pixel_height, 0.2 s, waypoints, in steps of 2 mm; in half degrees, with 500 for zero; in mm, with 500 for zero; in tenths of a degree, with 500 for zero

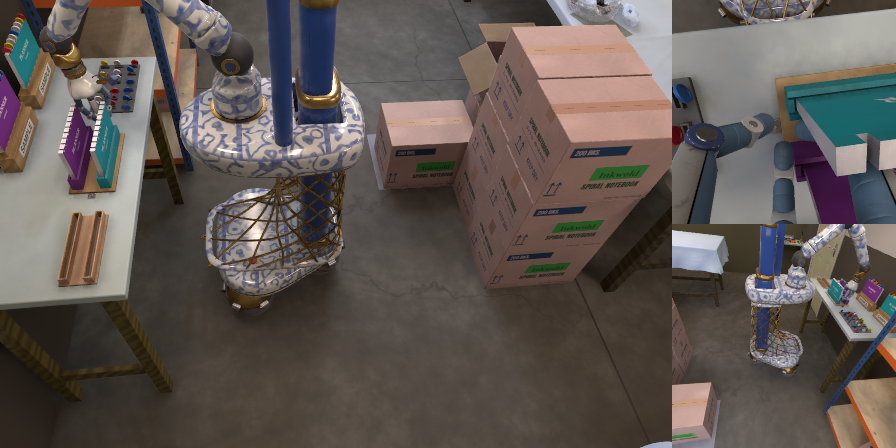R -629 1077 1157, 19 98 -6, -49 4 -87, 20, tips 0 -18 147, 12 13 146, -16 9 146. Base. Camera 1915, 4 80 59, 100 -6 0

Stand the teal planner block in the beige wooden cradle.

R106115419498489505513t500500499i525487501m500500500 B500500500
